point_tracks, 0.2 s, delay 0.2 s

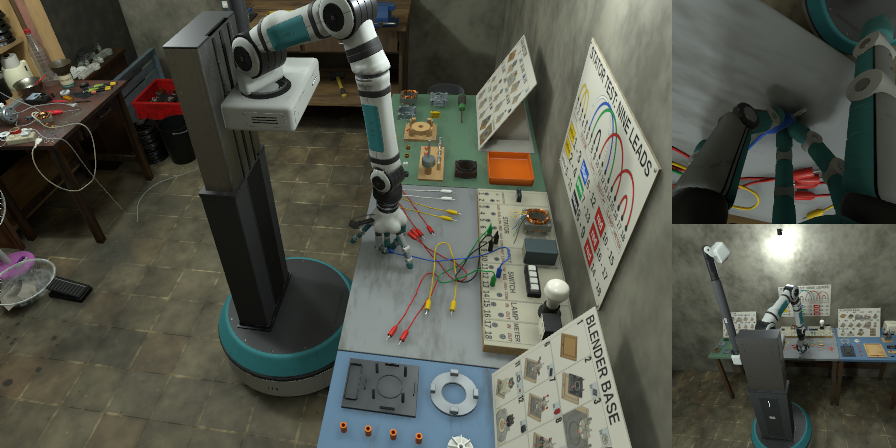R 149 66 1434, 7 75 66, 59 -56 58, 9, tips 0 -13 147, 99 -32 141, 7 10 146, -7 10 147, -89 -29 145. Base. Camera 1017, -7 -75 -66
0: (386.6, 214.2, 1.355)
1: (384.0, 248.9, 1.426)
2: (389.4, 243.0, 1.443)
3: (0.000, -0.013, 0.147)
4: (0.099, -0.032, 0.141)
5: (0.007, 0.010, 0.146)
6: (-0.007, 0.010, 0.147)
7: (-0.089, -0.029, 0.145)
base: (0.000, 0.000, 0.000)

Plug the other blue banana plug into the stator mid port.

0: (379.0, 211.9, 1.365)
1: (377.4, 246.5, 1.435)
2: (381.6, 240.8, 1.452)
4: (0.100, -0.033, 0.140)
